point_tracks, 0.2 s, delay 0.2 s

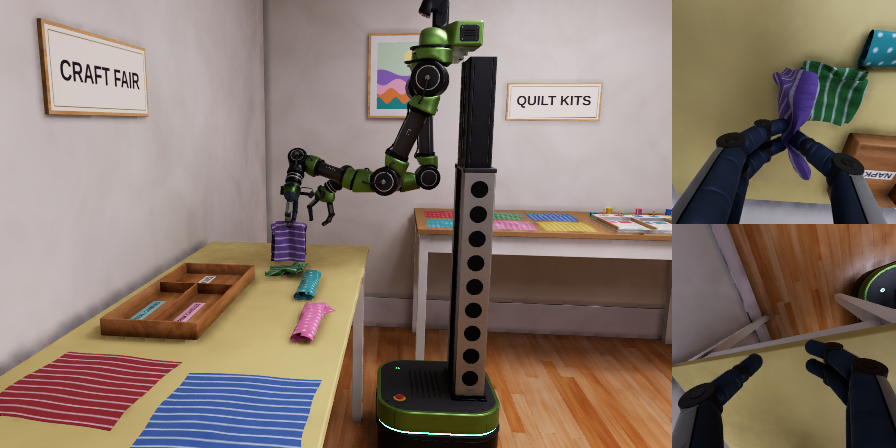R -78 -18 2432, -27 94 19, 91 31 -27, 47, tips 0 -32 146, 12 31 146, -12 31 146. L -172 -5 2036, -10 98 19, -11 18 -98, 0, tips 0 11 145, 12 -4 146, -12 -2 147. Base. Camera 1326, 1 -98 -18
0: (324.5, 192.9, 2.409)
1: (310.5, 216.7, 2.441)
2: (324.2, 221.3, 2.423)
3: (0.000, -0.032, 0.146)
4: (0.012, 0.031, 0.146)
5: (-0.012, 0.031, 0.146)
10: (291.2, 189.6, 2.014)
11: (287.8, 222.3, 2.027)
12: (288.9, 221.3, 2.046)
13: (0.000, 0.011, 0.145)
14: (0.012, -0.004, 0.146)
15: (-0.012, -0.002, 0.147)
base: (0.000, 0.000, 0.000)

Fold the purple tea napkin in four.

0: (324.5, 192.8, 2.409)
1: (310.5, 216.6, 2.441)
2: (324.2, 221.3, 2.423)
3: (0.000, -0.033, 0.145)
4: (0.012, 0.032, 0.146)
5: (-0.012, 0.031, 0.147)
10: (287.7, 191.5, 1.954)
11: (284.9, 225.3, 1.966)
12: (285.9, 224.2, 1.986)
13: (0.000, -0.001, 0.140)
14: (0.012, 0.006, 0.142)
15: (-0.012, 0.008, 0.142)
